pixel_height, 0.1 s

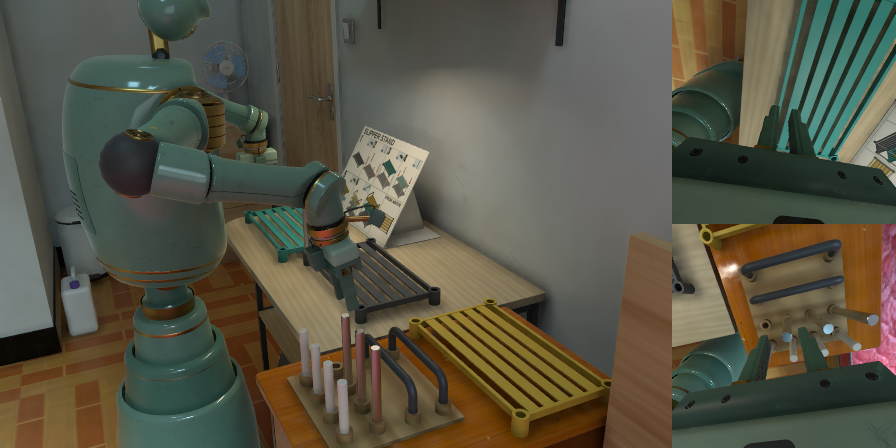R -5 513 992, 18 98 7, 39 0 -92, 38. L -249 559 1777, 1 100 0, 92 -1 38, 14. Base. Camera 714, -2 35 94, 100 5 0

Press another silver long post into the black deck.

R346309177 L259190155 B500500500
